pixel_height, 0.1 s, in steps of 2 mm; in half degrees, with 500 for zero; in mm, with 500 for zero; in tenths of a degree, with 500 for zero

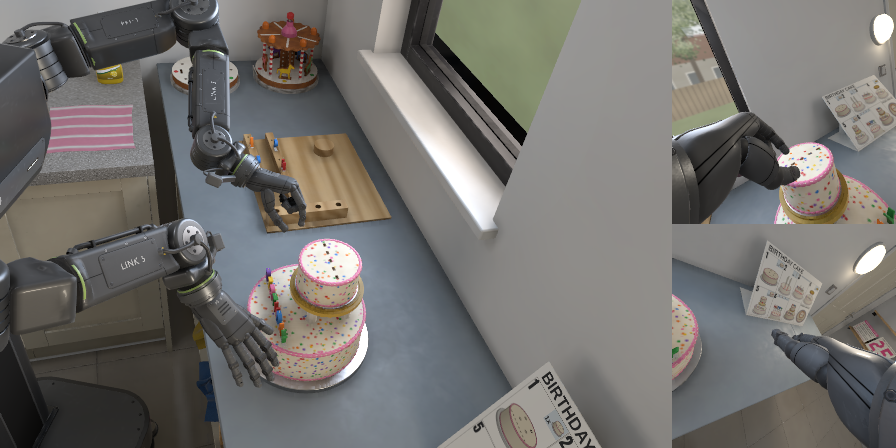R -64 778 552, 0 100 0, 84 0 -54, 26, tips 58 74 72, 27 109 92, 5 116 97, -17 109 93, -38 93 80. L 11 737 810, 42 80 -43, -90 42 -9, 10, tips 13 -23 105, 13 -55 105, 5 -37 63, -8 -34 56, -18 -33 50. Base. Camera 1909, 8 67 74, 99 -12 0

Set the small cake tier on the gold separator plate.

R233348566500500500501i500500500m500499501r500500500l500499500 L287228580518509486501t500501500i501499500m500500500r500500500l501500499 B500500500
